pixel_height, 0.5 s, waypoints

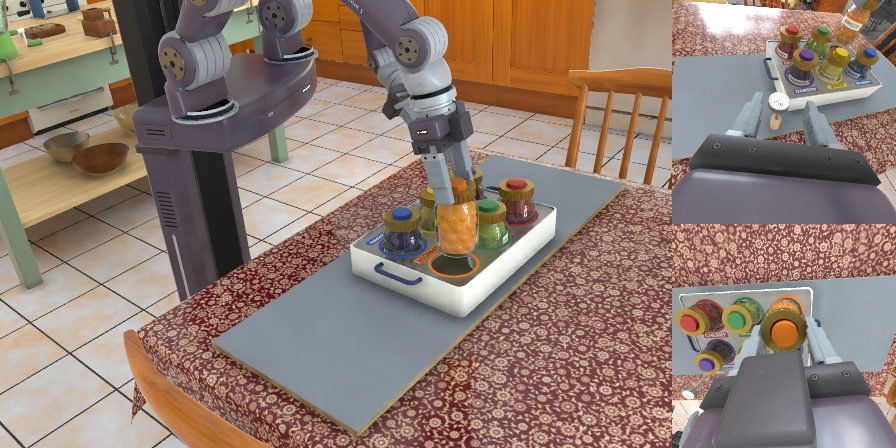R 139 454 910, 19 97 -14, -58 0 -82, 58. L 158 502 1296, 39 45 -80, -90 0 -44, 56. Base. Camera 660, -5 48 88, 100 10 0

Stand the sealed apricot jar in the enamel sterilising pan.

R453193194500500500489 L434126158500499500500 B500500500
